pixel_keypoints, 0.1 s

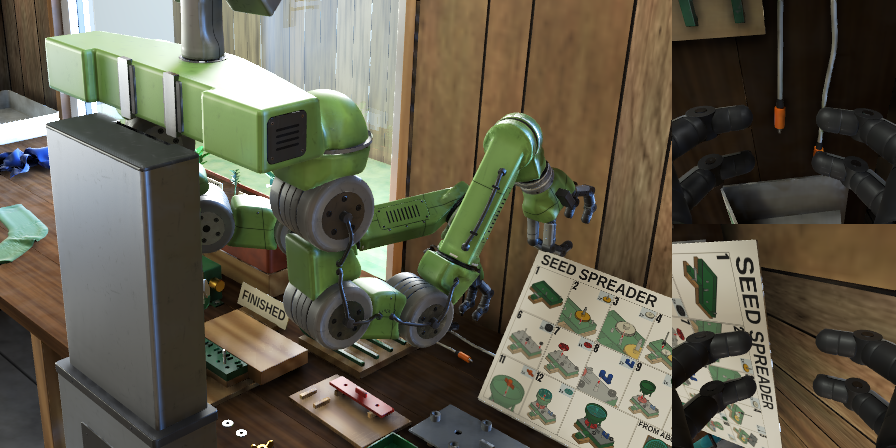R 410 15 1623, 52 57 63, 59 -78 22, 41, tips 19 -28 131, 18 29 131, -18 29 131, -18 -29 131. L 243 194 1841, 4 90 43, 78 -30 55, 41, tips 18 28 130, 18 -29 130, -18 -29 130, -18 29 131. Base. Camera 1798, 2 -92 -40

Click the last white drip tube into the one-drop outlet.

R706450500721534500742489500t500499500i500500501m500500500r500499500 L623574503632644504609661502t500500500i500500500m500499500r500500500 B500500500
